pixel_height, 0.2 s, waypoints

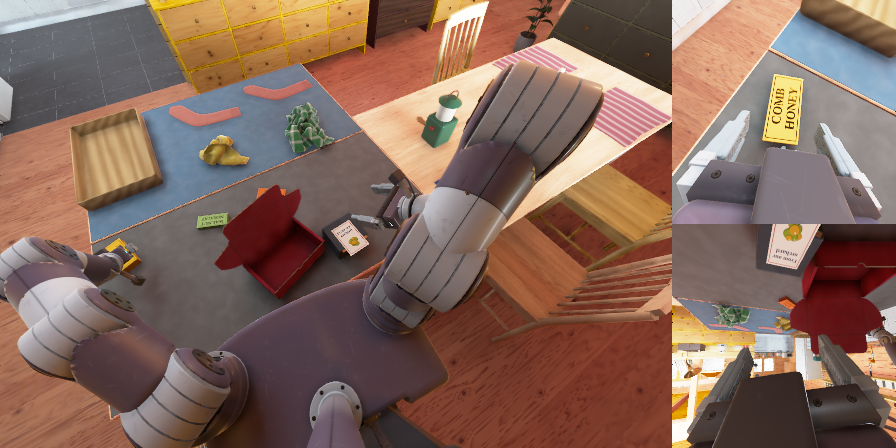R 81 558 382, -64 59 50, -53 13 -84, 94. L -721 776 317, -53 72 45, 65 0 76, 94. Base. Camera 844, 0 87 50, 100 0 0

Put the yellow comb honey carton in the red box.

R367203284500500500500 L118257068500500500500 B512492499
